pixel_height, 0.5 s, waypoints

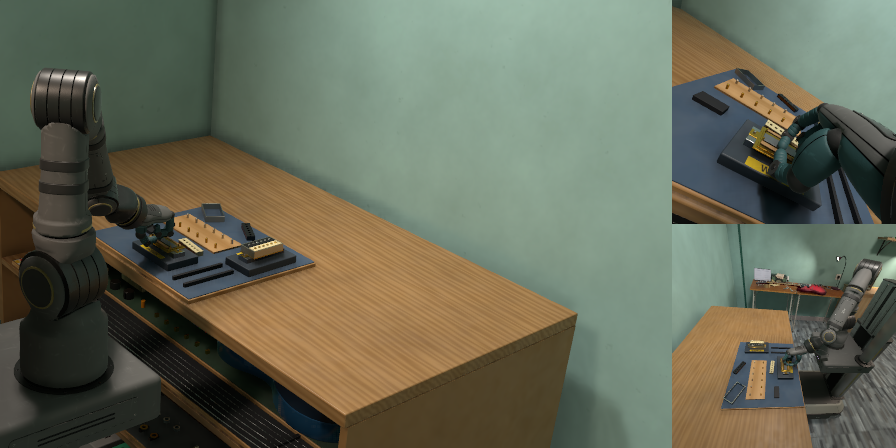R -259 804 1765, 4 93 37, 79 -26 56, 0, tips 15 32 90, 17 44 92, 6 38 53. Base. Camera 843, 4 38 92, 100 -10 0

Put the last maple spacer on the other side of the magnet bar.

R157243037491500503500t501506497i500494497m500500500 B500500500
